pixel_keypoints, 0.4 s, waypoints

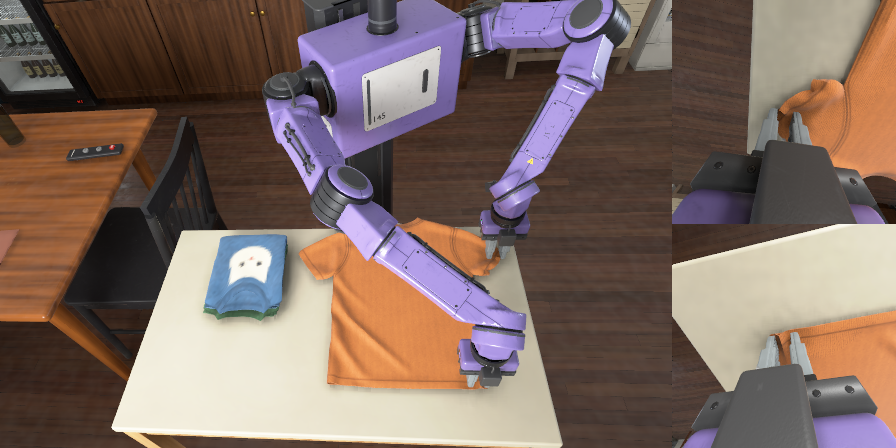R 278 300 868, 9 65 76, -99 1 11, 20. L 378 65 1055, 9 64 76, -99 2 11, 20. Base. Camera 894, -9 -64 -76

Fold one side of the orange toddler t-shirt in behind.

R650690504649729504631728503 L667491501651540501664540502 B500500500
